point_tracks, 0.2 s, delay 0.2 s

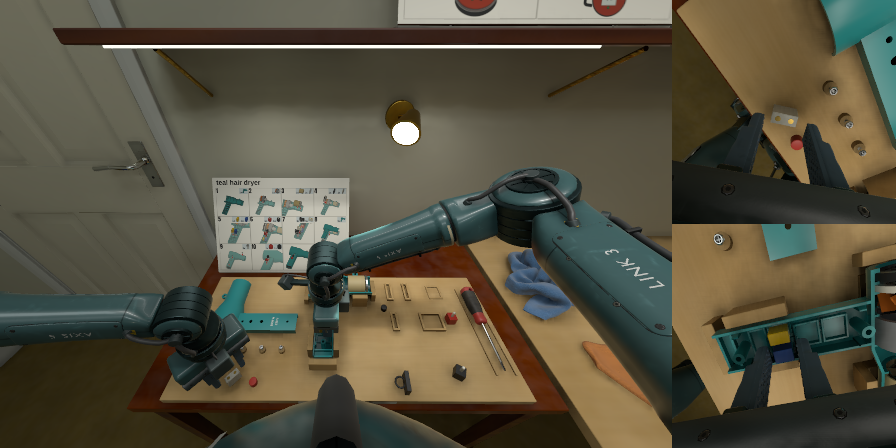R -19 232 516, 0 78 62, 0 -62 78, 26. L -216 292 448, 0 79 61, 69 -44 57, 40. Base. Head 0 38. Camera 1294, 0 -79 -61
0: (325.7, 292.7, 0.442)
1: (326.6, 333.7, 0.498)
2: (327.3, 314.1, 0.535)
10: (205.7, 341.3, 0.374)
11: (240.8, 357.5, 0.465)
12: (211.8, 382.0, 0.431)
base: (0.000, 0.000, 0.000)
head: (0.001, 0.662)

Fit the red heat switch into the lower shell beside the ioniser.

0: (325.6, 290.5, 0.438)
1: (326.5, 333.4, 0.492)
2: (327.2, 311.4, 0.533)
10: (205.7, 341.3, 0.374)
11: (240.7, 357.5, 0.465)
12: (211.8, 382.0, 0.431)
